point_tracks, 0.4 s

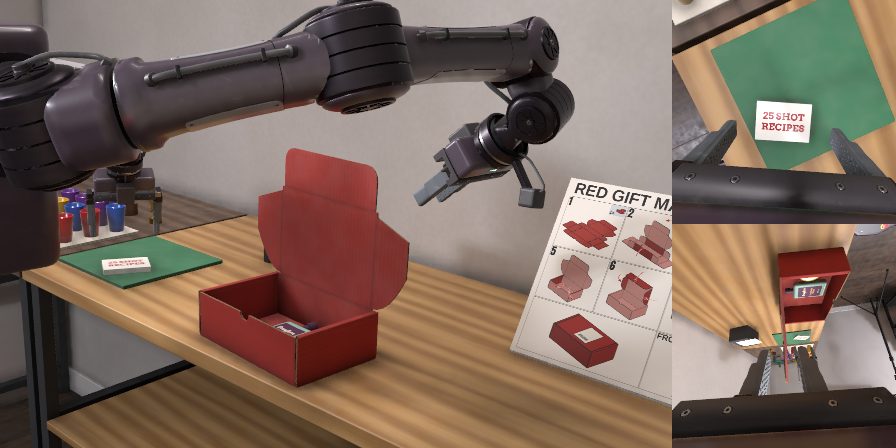R 135 -42 1154, -54 46 70, -73 15 -66, 32. L -413 8 1627, -12 86 50, 95 -5 30, 109. Base. Camera 543, 3 -96 -26
0: (490.6, 147.7, 1.069)
1: (444.4, 190.7, 1.171)
2: (420.0, 195.4, 1.137)
10: (123.1, 172.4, 1.567)
11: (157.4, 225.3, 1.647)
12: (89.5, 228.6, 1.608)
base: (0.000, 0.000, 0.000)

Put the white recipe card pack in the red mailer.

0: (491.3, 148.1, 1.069)
1: (445.0, 190.9, 1.170)
2: (420.6, 195.6, 1.136)
10: (122.4, 176.5, 1.570)
11: (156.6, 228.5, 1.652)
12: (88.9, 232.5, 1.611)
